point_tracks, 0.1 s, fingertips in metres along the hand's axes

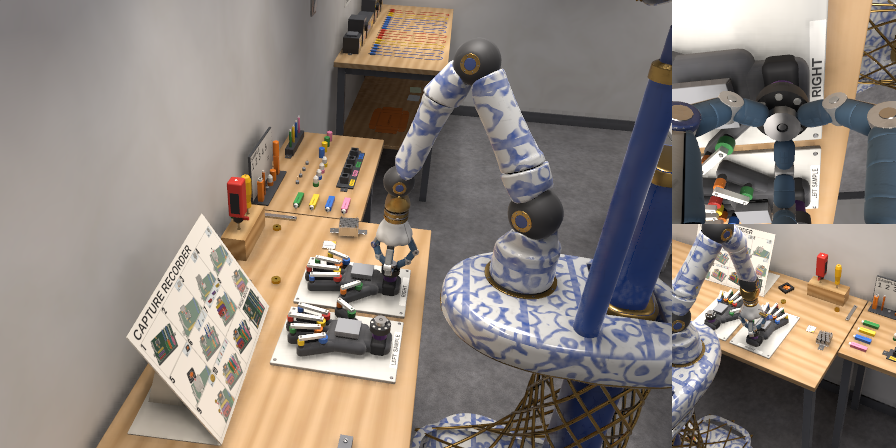R 142 112 1567, -3 84 53, 69 40 -60, 27, tips 0 -22 133, 18 10 133, -18 11 132. Base. Camera 1013, 3 -84 -54
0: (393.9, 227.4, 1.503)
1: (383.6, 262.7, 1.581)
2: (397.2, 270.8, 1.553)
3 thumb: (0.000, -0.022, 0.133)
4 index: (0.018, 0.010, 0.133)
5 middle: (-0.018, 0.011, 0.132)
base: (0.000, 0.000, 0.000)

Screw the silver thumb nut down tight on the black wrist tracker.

0: (394.3, 227.7, 1.502)
1: (382.6, 265.2, 1.572)
2: (398.9, 268.8, 1.560)
3 thumb: (0.000, -0.025, 0.132)
4 index: (0.014, 0.008, 0.133)
5 middle: (-0.014, 0.008, 0.132)
